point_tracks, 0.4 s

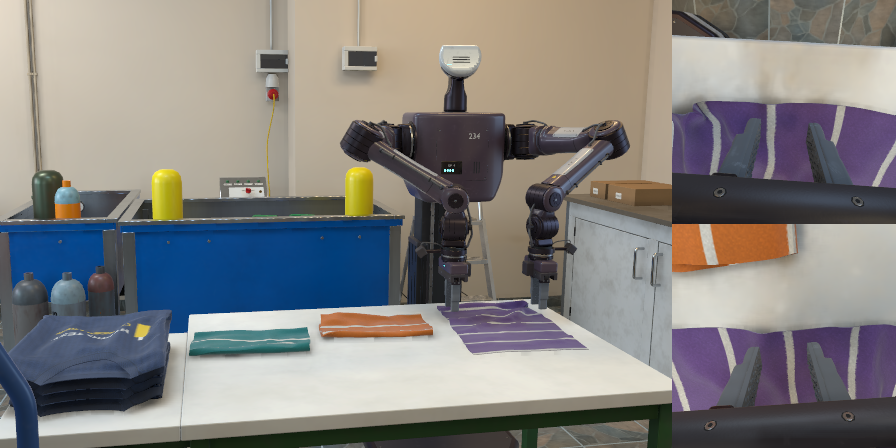R 307 213 1884, 0 99 16, -14 -16 98, 40. L 546 211 1912, 0 99 16, 14 15 -98, 40. Base. Camera 1349, 0 -99 -16
0: (452.2, 259.1, 1.865)
1: (454.3, 306.5, 1.855)
2: (447.5, 300.4, 1.914)
10: (539.8, 257.6, 1.893)
11: (542.5, 304.2, 1.883)
12: (533.1, 298.4, 1.941)
base: (0.000, 0.000, 0.000)

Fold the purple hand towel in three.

0: (453.2, 261.4, 1.869)
1: (455.3, 308.7, 1.859)
2: (448.4, 302.5, 1.917)
10: (537.5, 259.7, 1.899)
11: (540.2, 306.2, 1.888)
12: (530.9, 300.3, 1.947)
